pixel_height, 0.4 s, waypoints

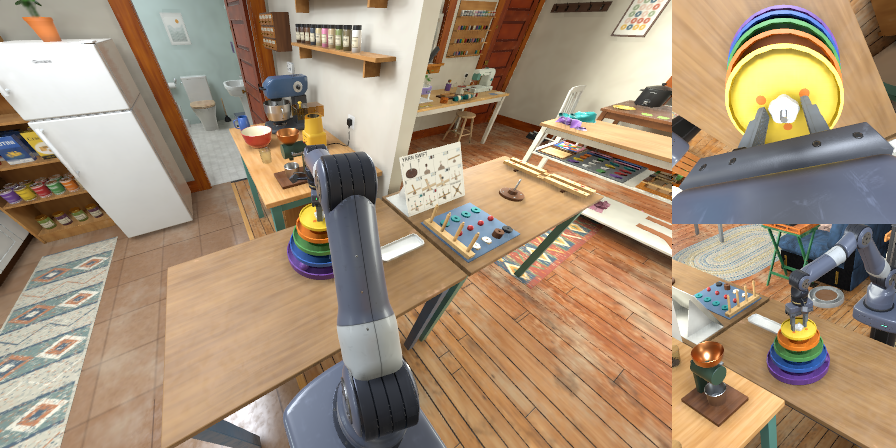R -60 531 647, 0 100 0, -7 0 100, 48. Base. Head -30 42. Camera 749, 0 67 74, 100 0 0

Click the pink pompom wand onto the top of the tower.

R319209232500500500500 B500500500 E503501
